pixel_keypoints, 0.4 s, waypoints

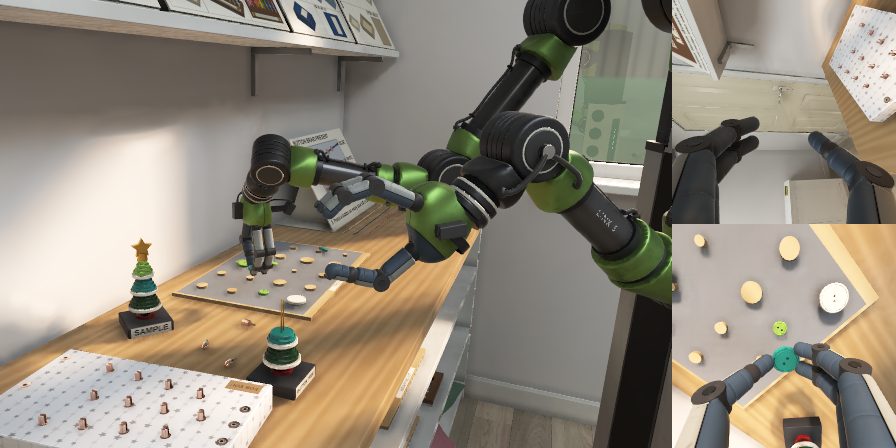R -165 82 1143, -4 96 26, 53 24 -81, 21, tips 0 -19 144, 12 19 147, -12 19 146. L 0 16 595, -96 16 -22, 9 95 29, 53, tips 0 35 145, 12 -35 146, -12 -35 146. Base. Camera 1265, 4 -96 -26

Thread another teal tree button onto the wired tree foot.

R426469410421559405430564419t500515495i500487496m500487496 L602494500502572501496469499t500500500i500500500m500500500 B500500500
